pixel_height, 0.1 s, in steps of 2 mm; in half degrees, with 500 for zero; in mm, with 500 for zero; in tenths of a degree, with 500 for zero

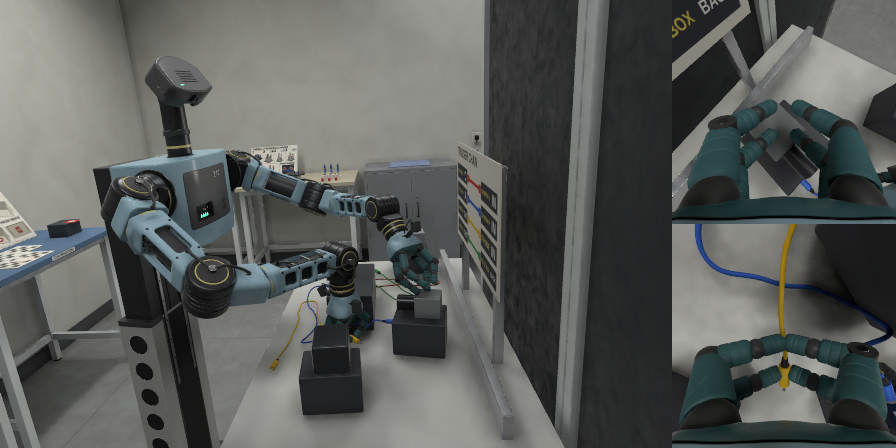R -15 559 969, 2 100 5, 75 -5 66, 0, tips 19 -4 107, 19 6 107, -19 11 108, -19 -10 107. L 171 417 955, 34 70 -62, -88 0 -48, 14, tips 19 15 131, 19 -15 131, -19 -15 131, -19 15 131. Base. Camera 1434, -2 26 97, 100 8 0

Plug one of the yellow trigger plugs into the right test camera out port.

R351336442507481496500t500509492i500486487m500484487r500515487 L424286505501500500501t500500500i500500500m500499501r500502501 B500500500
